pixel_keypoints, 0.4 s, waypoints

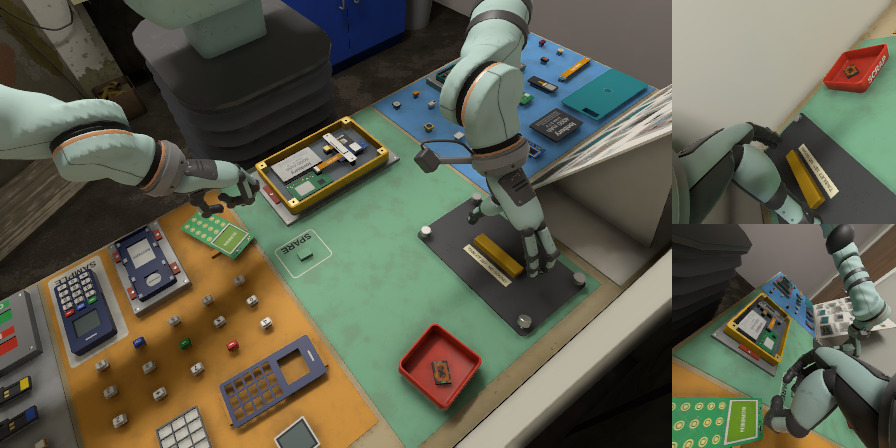R -147 -20 567, 8 59 80, 94 -32 14, 11, tips 15 23 90, 14 56 92, 5 36 62. L 224 27 532, 9 59 80, -57 -63 53, 81, tips 13 14 102, 18 -93 102, 3 -93 103. Base. Camera 500, -9 -59 -80

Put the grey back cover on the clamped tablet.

R368384500384484500408471501t500500500i500500500m500500500 L685459534633508527690581530t500499500i500502501m500500500 B500500500
